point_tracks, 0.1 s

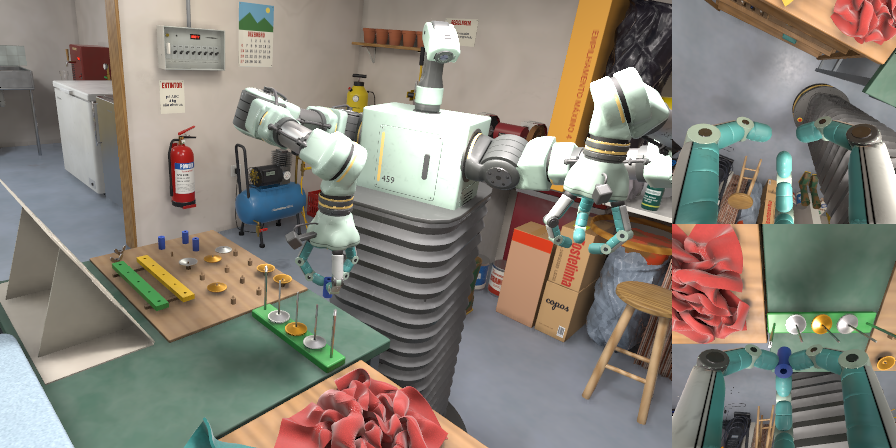R -14 115 881, -8 93 37, -23 -38 90, 13, tips 0 -15 132, 13 7 132, -12 7 132. L 400 38 794, -7 93 36, -99 -3 -13, 31, tips 0 23 132, 20 -12 133, -20 -12 133. Base. Camera 1410, 8 -93 -36
0: (332.8, 225.0, 0.837)
1: (329.6, 290.2, 0.866)
2: (325.7, 281.2, 0.896)
3: (0.000, -0.015, 0.132)
4: (0.013, 0.007, 0.132)
5: (-0.012, 0.007, 0.132)
10: (597.3, 175.8, 0.750)
11: (563.4, 245.7, 0.790)
12: (591.8, 246.3, 0.797)
13: (0.000, 0.023, 0.132)
14: (0.020, -0.012, 0.133)
15: (-0.020, -0.012, 0.133)
base: (0.000, 0.000, 0.000)

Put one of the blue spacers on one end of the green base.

0: (341.9, 229.0, 0.824)
1: (337.7, 293.3, 0.859)
2: (335.1, 287.8, 0.877)
3: (0.000, -0.013, 0.131)
4: (0.010, 0.005, 0.129)
5: (-0.009, 0.005, 0.130)
10: (597.0, 175.6, 0.750)
11: (563.1, 245.6, 0.790)
12: (591.5, 246.2, 0.797)
